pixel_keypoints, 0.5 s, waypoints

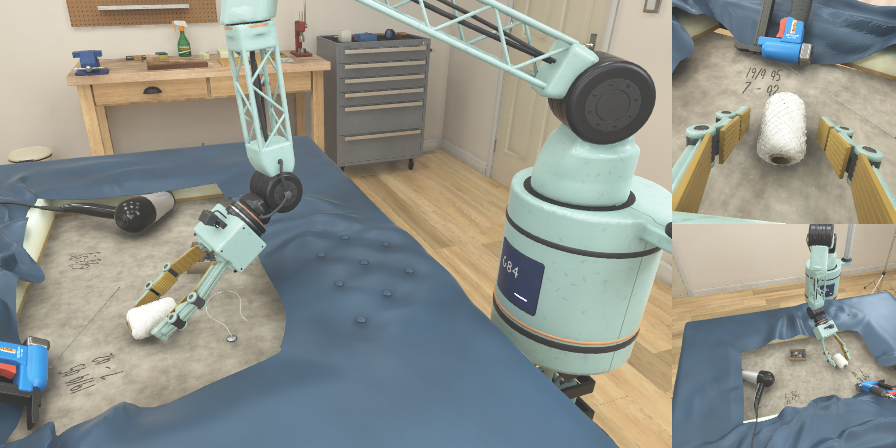R -346 174 989, -66 73 -18, -58 -35 73, 97. Base. Camera 1375, -1 -90 -44

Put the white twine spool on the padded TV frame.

R364564500328647515314618486
